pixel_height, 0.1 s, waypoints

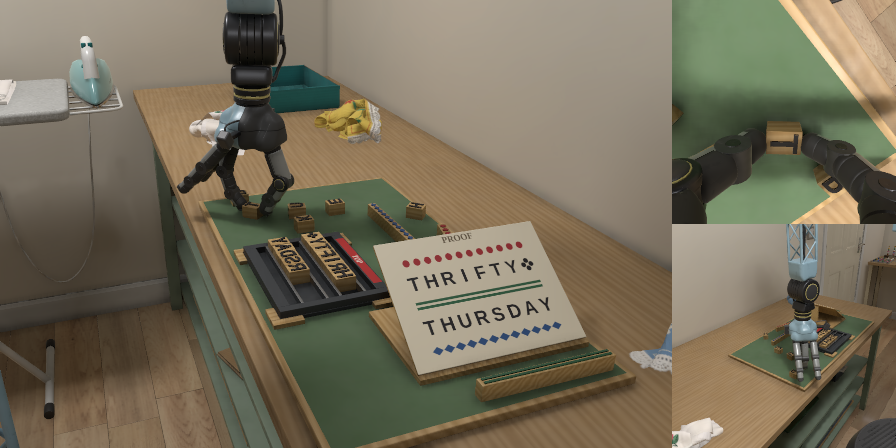R -143 443 1070, -4 100 1, -91 -4 41, 27, tips 0 -26 176, 30 123 158, 0 24 178, -30 125 157. Camera 484, 0 41 91, 100 -1 0

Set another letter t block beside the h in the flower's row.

R252199042500501501485t500501500i500499501m500497499r500496504
